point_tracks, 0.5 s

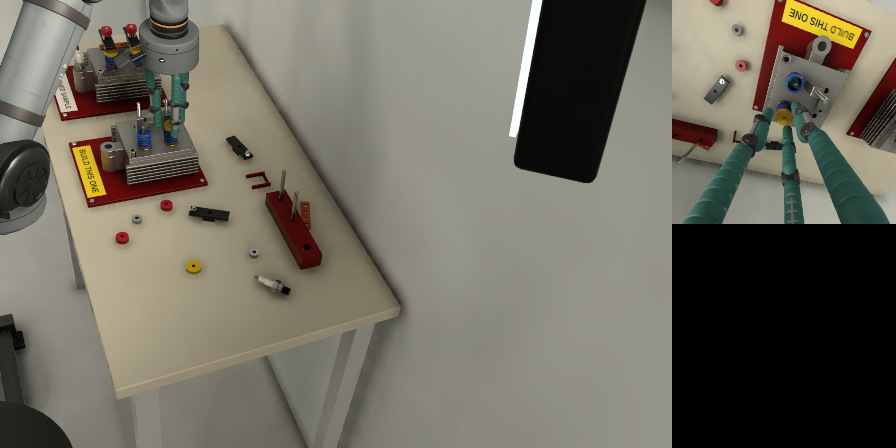R -312 -193 1327, -15 69 71, -98 -17 -4, 34. Base. Camera 1808, 15 -70 -70
0: (169.1, 67.4, 1.242)
1: (184.4, 123.6, 1.328)
2: (155.8, 118.6, 1.326)
base: (0.000, 0.000, 0.000)

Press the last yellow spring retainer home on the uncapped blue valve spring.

0: (172.8, 69.8, 1.210)
1: (188.3, 127.4, 1.295)
2: (159.0, 122.2, 1.293)
